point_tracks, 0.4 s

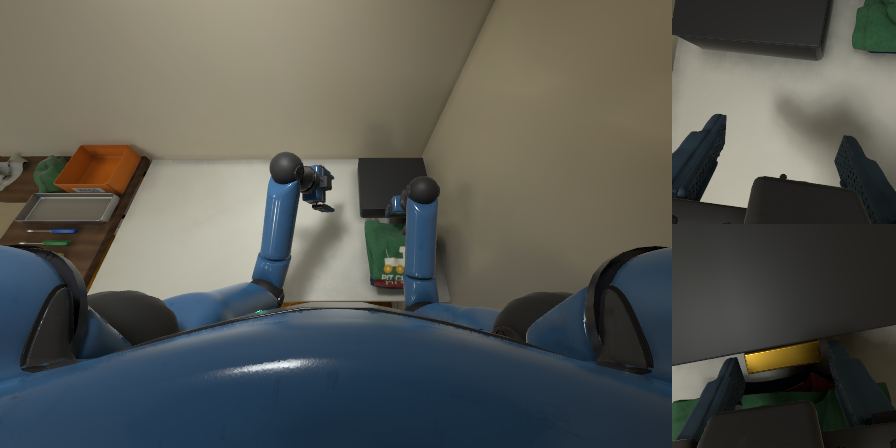R 221 -37 780, 2 20 98, 100 0 -2, 72. L -22 -96 705, 39 12 91, 1 99 -13, 94. Base. Head 0 63. Camera 752, 0 -45 -89
0: (408.9, 202.3, 0.663)
1: (385.1, 212.4, 0.781)
2: (411.7, 212.3, 0.780)
10: (309.0, 181.6, 0.596)
11: (328.1, 210.4, 0.698)
12: (327.9, 175.2, 0.713)
base: (0.000, 0.000, 0.000)
head: (0.003, 1.098)

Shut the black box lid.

0: (411.4, 200.0, 0.641)
1: (385.9, 209.4, 0.761)
2: (414.3, 209.4, 0.759)
10: (309.0, 181.6, 0.596)
11: (328.1, 210.4, 0.697)
12: (327.9, 175.2, 0.713)
